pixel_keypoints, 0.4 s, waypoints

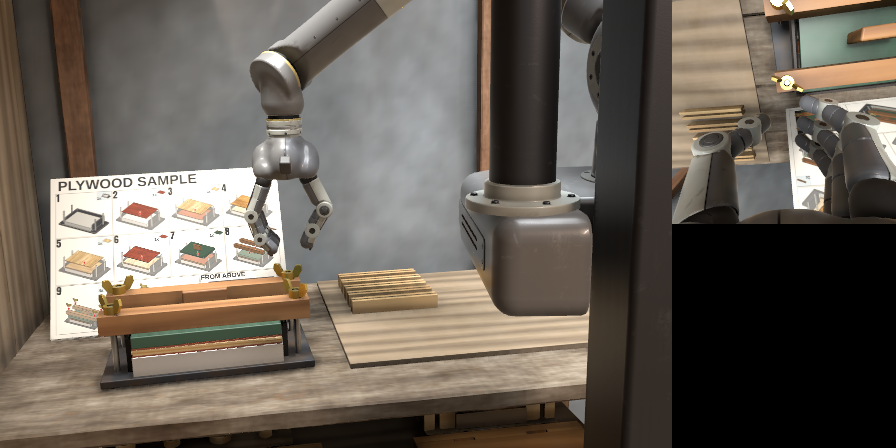R -80 23 1216, 3 98 21, -100 3 -1, 35, tips 0 -30 176, 30 29 178, 0 28 178, -30 29 178. Base. Camera 1265, -3 -98 -21

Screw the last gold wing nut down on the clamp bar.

R448419482468521493435527472t500499500i500500500m500500500r500500500 B500500500
